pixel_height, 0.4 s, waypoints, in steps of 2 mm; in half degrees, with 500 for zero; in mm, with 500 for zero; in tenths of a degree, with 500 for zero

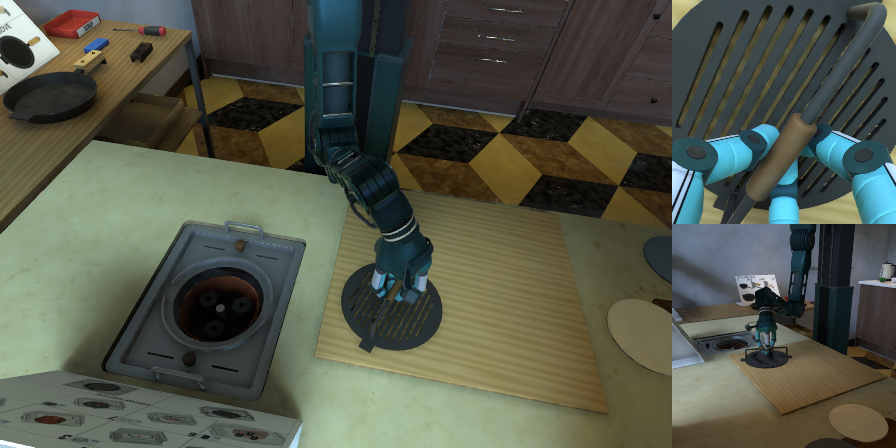R 140 654 441, 0 100 0, -86 0 50, 3, tips 0 -12 153, 8 5 153, -7 4 154. Base. Camera 1465, 4 73 68, 100 -5 0

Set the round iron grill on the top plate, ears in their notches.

R389289407500502501528t500529479i467480468m535480467 B500500499
